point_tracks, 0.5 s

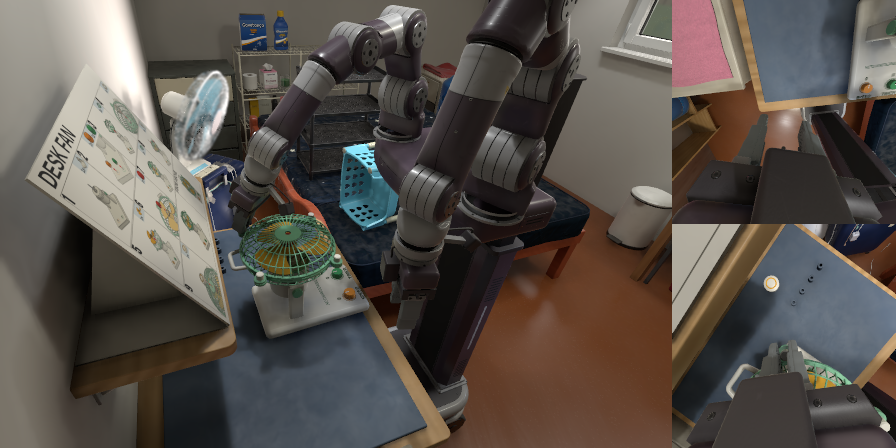R -218 0 865, -40 65 65, 38 -53 76, 14. L 110 141 621, -5 81 59, -7 -59 80, 45. Base. Camera 754, 6 -81 -58
0: (254.0, 185.8, 0.787)
1: (236.2, 226.7, 0.852)
2: (244.5, 219.1, 0.878)
10: (414.5, 252.8, 0.551)
11: (397.7, 293.4, 0.647)
12: (406.0, 323.7, 0.595)
base: (0.000, 0.000, 0.000)

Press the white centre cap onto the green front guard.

0: (253.5, 186.2, 0.787)
1: (233.8, 229.0, 0.846)
2: (246.0, 217.6, 0.884)
10: (414.3, 252.9, 0.551)
11: (397.6, 293.5, 0.647)
12: (405.9, 323.7, 0.595)
base: (0.000, 0.000, -0.001)
